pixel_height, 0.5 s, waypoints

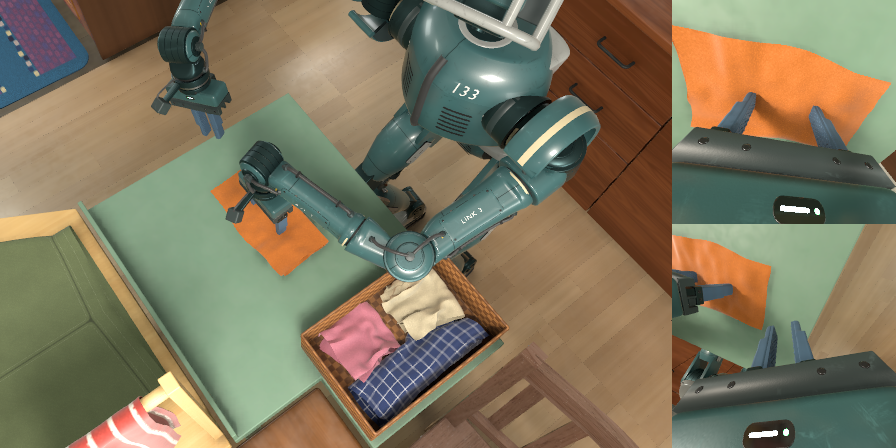R -202 1122 721, 17 96 -22, -90 24 36, 21. L -87 1198 573, 0 100 1, -64 -1 77, 75. Base. Camera 1212, 4 91 42, 100 -4 0

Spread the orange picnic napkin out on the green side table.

L267214008
